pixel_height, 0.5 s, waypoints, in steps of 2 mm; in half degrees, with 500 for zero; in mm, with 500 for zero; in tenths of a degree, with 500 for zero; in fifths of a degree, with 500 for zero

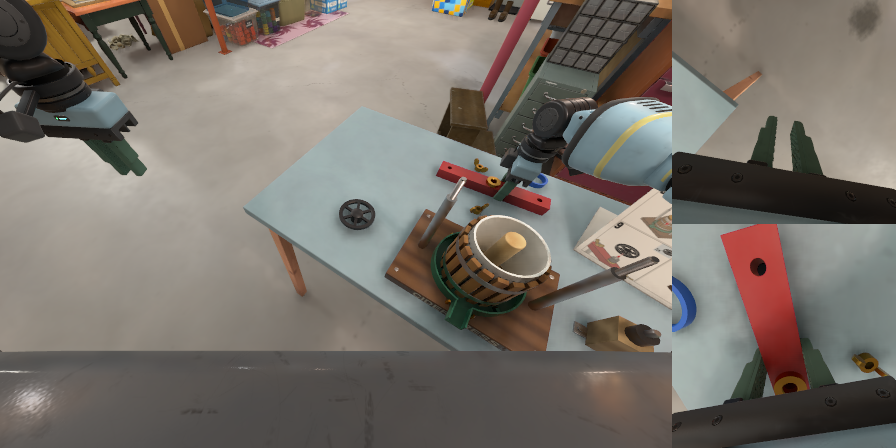R 446 473 427, 1 100 0, -51 0 -86, 39. L -364 286 314, -1 100 0, -100 -1 7, 18. Base. Head 0 56. Camera 1249, 0 83 56, 100 0 0

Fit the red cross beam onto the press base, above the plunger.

R521174432500501500461 B500500500 E499500
